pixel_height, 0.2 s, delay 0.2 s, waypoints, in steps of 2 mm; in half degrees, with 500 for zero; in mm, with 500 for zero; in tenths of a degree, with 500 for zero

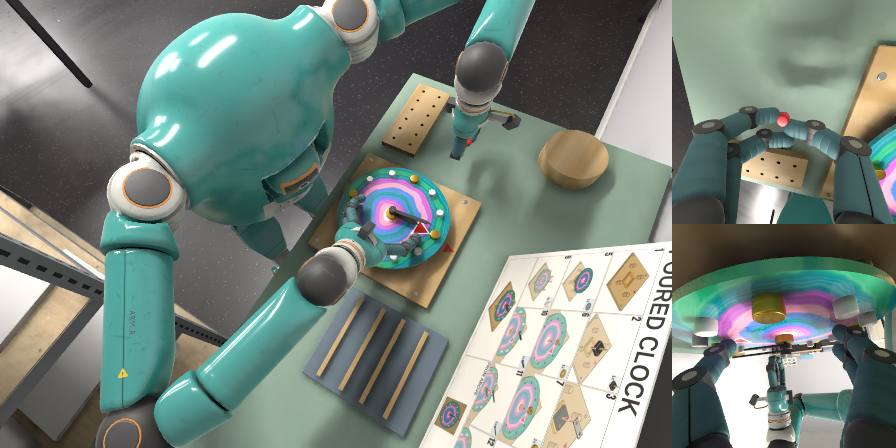R 29 685 321, 43 60 67, -81 -7 58, 108, tips 0 -63 146, 12 61 148, -12 64 146. L 198 687 492, 10 99 13, -47 16 -87, 0, tips 0 8 131, 12 -12 135, -12 3 127. Base. Camera 1594, -9 90 42, 100 10 0

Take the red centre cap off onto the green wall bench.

R384221453500500501502t500499500i500502499m500500500 L463149436500500500500t500489494i500516491m500501500 B500500500
